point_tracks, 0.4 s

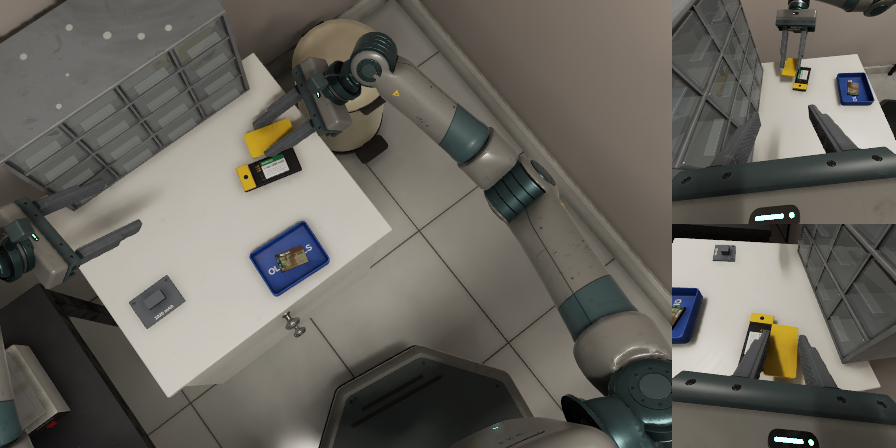R -125 -158 1285, -72 41 56, -38 -91 19, 47. L -351 -26 1122, 56 -38 73, 68 72 -15, 80. Base. Camera 1269, 0 -21 -98
0: (312.3, 102.3, 1.218)
1: (272.8, 152.3, 1.279)
2: (259.6, 119.8, 1.291)
10: (48.7, 236.1, 1.034)
11: (133.8, 229.2, 1.115)
12: (93.9, 184.0, 1.130)
base: (0.000, 0.000, 0.000)

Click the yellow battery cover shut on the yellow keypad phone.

0: (316.5, 129.3, 1.216)
1: (275.9, 176.2, 1.277)
2: (264.3, 148.3, 1.288)
10: (48.8, 236.2, 1.034)
11: (133.9, 229.2, 1.115)
12: (94.0, 184.1, 1.130)
